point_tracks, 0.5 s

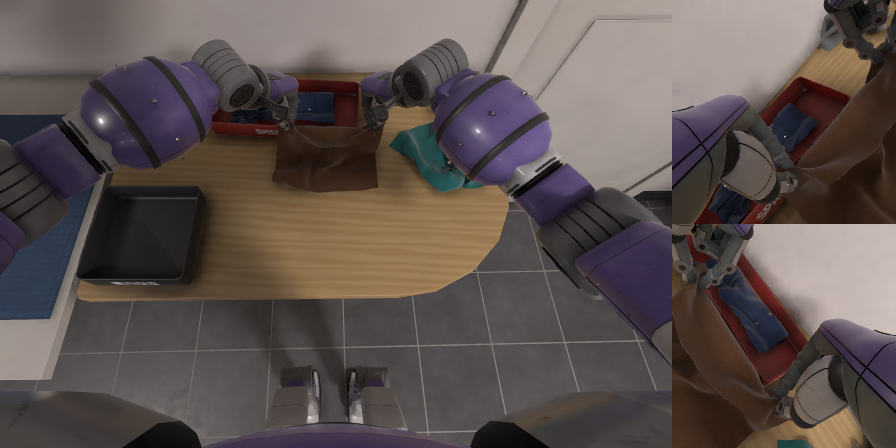R 74 -206 664, 0 41 91, -45 -81 37, 0, tips 10 41 123, 17 52 124, 7 45 63, -10 43 56. L -98 -206 664, 0 41 91, -38 84 -38, 0, tips 15 -40 124, 18 -54 124, 7 -45 63, -10 -43 56. Base. Head 0 66. Camera 639, 0 -41 -91
0: (378.6, 72.4, 0.554)
1: (373.8, 125.0, 0.660)
2: (369.0, 118.1, 0.667)
3: (0.010, 0.041, 0.123)
4: (0.017, 0.052, 0.124)
5: (0.007, 0.045, 0.063)
6: (-0.010, 0.043, 0.056)
10: (277.3, 72.7, 0.555)
11: (284.4, 125.1, 0.660)
12: (288.7, 117.9, 0.668)
13: (0.015, -0.040, 0.124)
14: (0.018, -0.054, 0.124)
15: (0.007, -0.045, 0.063)
16: (-0.010, -0.043, 0.056)
base: (0.000, 0.000, 0.000)
head: (-0.001, 1.153)

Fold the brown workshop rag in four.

0: (378.0, 71.8, 0.576)
1: (373.6, 122.6, 0.682)
2: (368.8, 116.0, 0.689)
3: (0.016, 0.054, 0.117)
4: (0.019, 0.041, 0.119)
5: (0.006, 0.045, 0.063)
6: (-0.010, 0.043, 0.057)
10: (280.3, 72.0, 0.576)
11: (286.7, 122.8, 0.682)
12: (291.1, 115.9, 0.689)
13: (0.017, -0.055, 0.118)
14: (0.019, -0.041, 0.118)
head: (-0.001, 1.150)
